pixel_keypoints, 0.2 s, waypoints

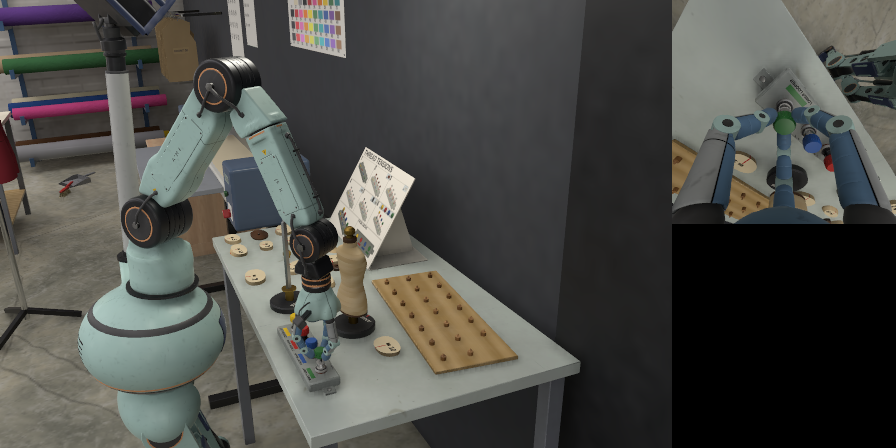R -33 267 1305, 4 94 35, -62 -25 74, 20, tips 0 -17 146, 16 9 147, -17 9 146. Base. Camera 782, -5 -93 -35

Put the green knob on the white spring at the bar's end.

R481614501487693505480686497t500511495i485491492m513492494 B500500500
